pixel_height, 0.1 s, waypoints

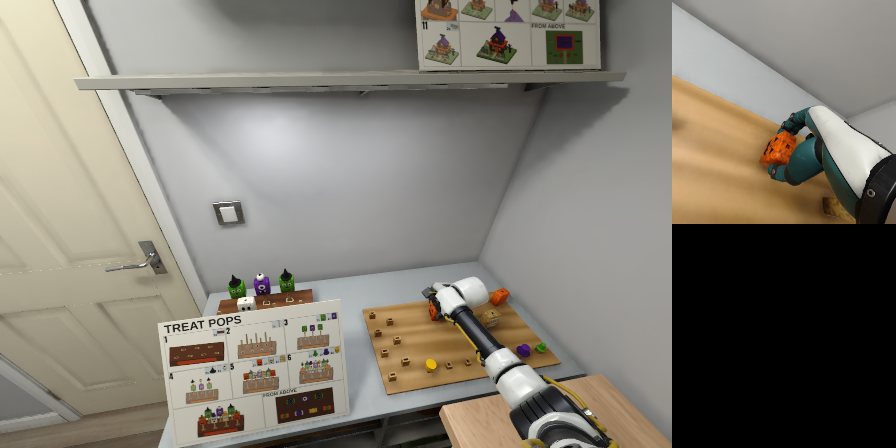R 343 708 559, 0 100 0, 4 0 100, 46, tips 15 14 125, 24 75 126, 6 75 126, -10 40 66, -21 39 60. Base. Head -23 33. Camera 759, 0 55 84, 100 0 0

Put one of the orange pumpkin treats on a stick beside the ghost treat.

R435306051500500500484t501511499i500499500m500496499r500500498l500501498 B500499500
